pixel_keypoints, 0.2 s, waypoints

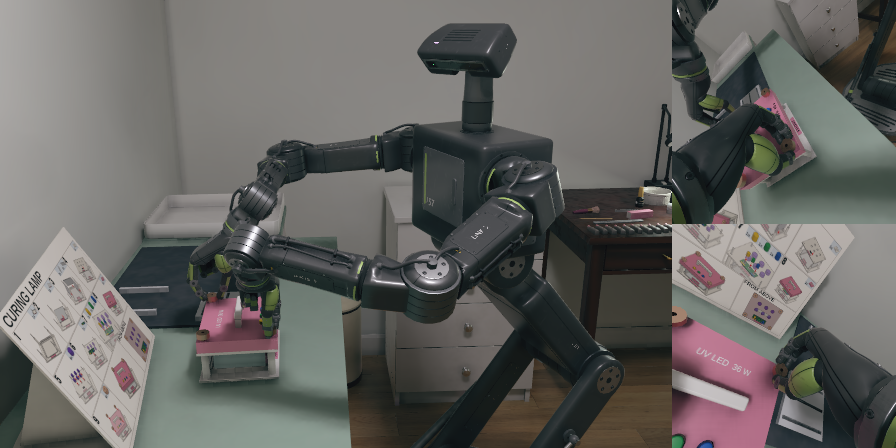R -259 145 1350, 1 95 31, -100 2 -1, 16, tips 16 31 124, 23 62 124, 6 62 125, -10 41 57, -21 41 51. L -124 192 1204, 2 95 31, 1 31 -95, 16, tips 15 -31 124, 24 -62 125, 6 -62 125, -10 -41 57, -22 -41 52. Base. Camera 661, -2 -95 -31

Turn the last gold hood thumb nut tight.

R372520500381603498371600503t500503499i500499500m500498499r500499500l500500501 L430562500431656506436647493t500497499i500502499m500502499r500500501l500499499
